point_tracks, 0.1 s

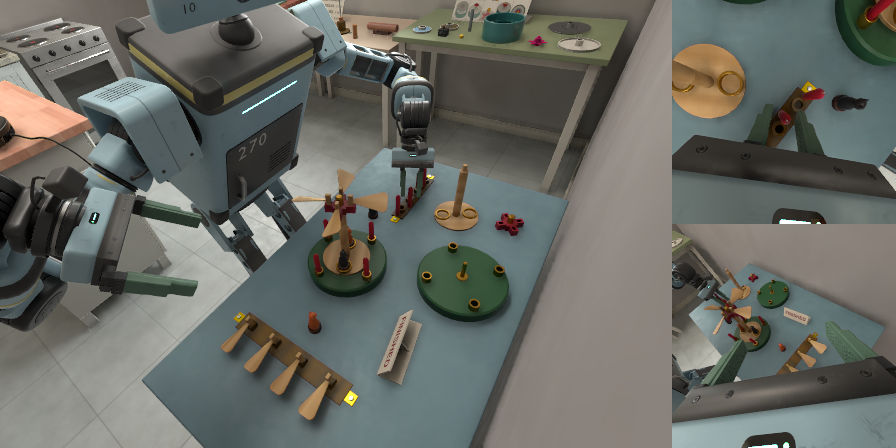R -192 34 452, 84 23 50, 23 67 -70, 110. L 211 -90 978, 2 94 35, -98 -5 19, 32. Base. Camera 700, -10 -71 -70
0: (76.3, 229.6, 0.392)
1: (190.4, 216.6, 0.498)
2: (184.0, 289.7, 0.406)
10: (412.2, 148.0, 0.936)
11: (400.5, 190.8, 0.983)
12: (419.2, 191.4, 0.973)
base: (0.000, 0.000, 0.000)

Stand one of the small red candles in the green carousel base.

10: (412.3, 148.0, 0.936)
11: (400.5, 190.8, 0.983)
12: (419.2, 191.3, 0.973)
